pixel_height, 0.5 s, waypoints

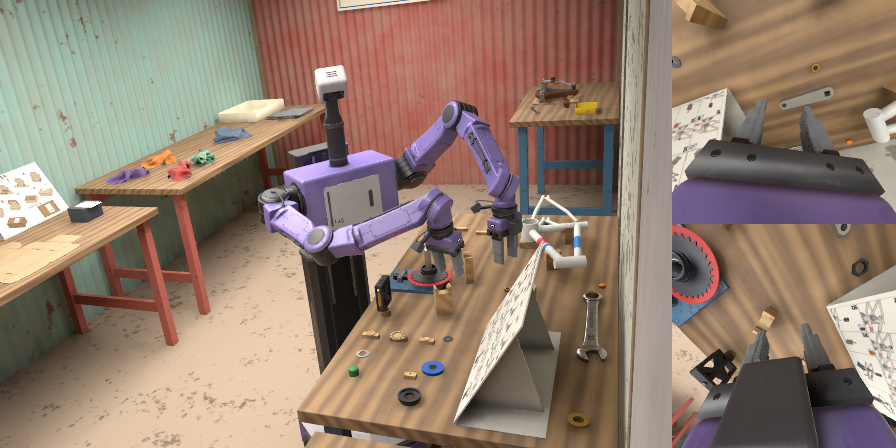R 218 779 1593, 15 98 15, 72 0 -70, 48. L 382 779 1641, -1 100 0, 79 0 62, 48. Base. Camera 933, -5 35 93, 99 13 0

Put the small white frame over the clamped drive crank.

R450269154500500500500 L505255153500500500500 B549507659
